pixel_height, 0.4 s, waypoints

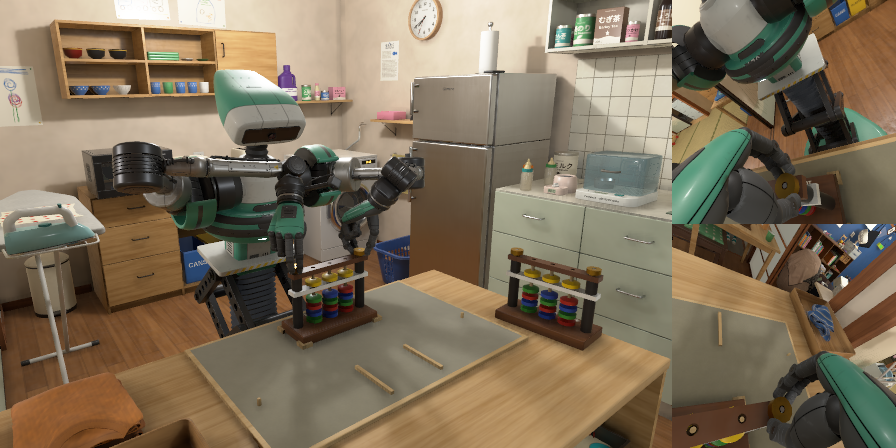R -94 372 991, 0 100 0, -3 0 -100, 21, tips 16 29 124, 23 64 125, 6 66 125, -10 43 56, -22 41 51. L 53 372 1097, -1 100 1, 84 1 -54, 21, tips 16 -30 124, 24 -64 125, 6 -67 125, -10 -43 56, -22 -42 51. Base. Camera 557, 0 27 96, 100 2 0

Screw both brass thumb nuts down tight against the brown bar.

R295264185501483500505t501497500i500503500m500503500r500500500l500500500 L359248186500481500504t500503500i500498500m500497500r500500500l501501501 B500500500
